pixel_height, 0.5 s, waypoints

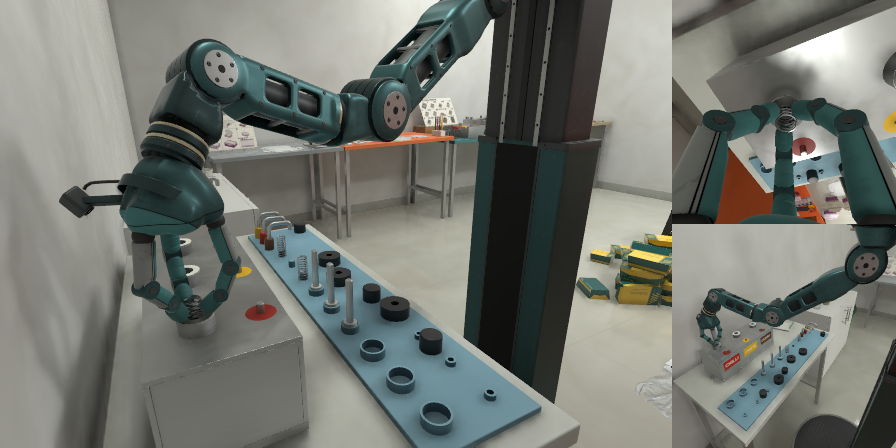R -170 209 379, -1 100 2, 42 -1 91, 17, tips 0 -14 152, 15 9 153, -16 9 152. Base. Camera 376, -1 31 95, 100 4 0

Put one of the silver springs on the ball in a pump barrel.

R189300167500500500505t500497500i501501500m497501500 B500500500
